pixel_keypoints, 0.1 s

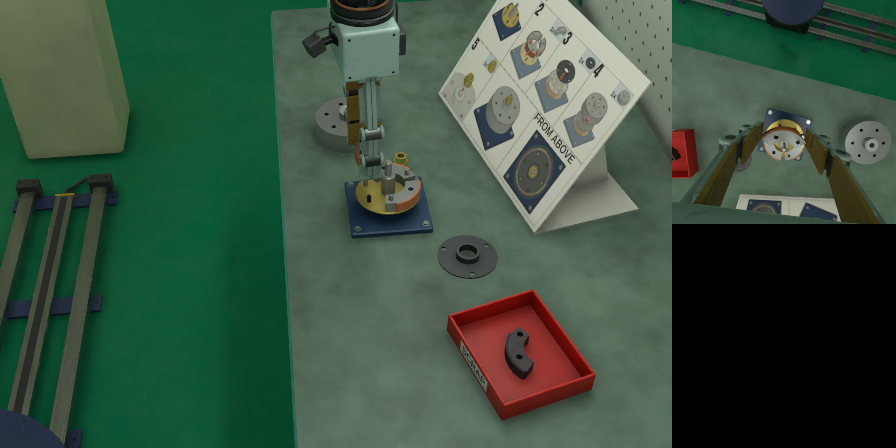R 43 -119 1381, 3 74 67, -19 -65 73, 82. Camera 999, -3 -73 -68

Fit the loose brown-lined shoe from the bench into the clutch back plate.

R526313515532431519520381511
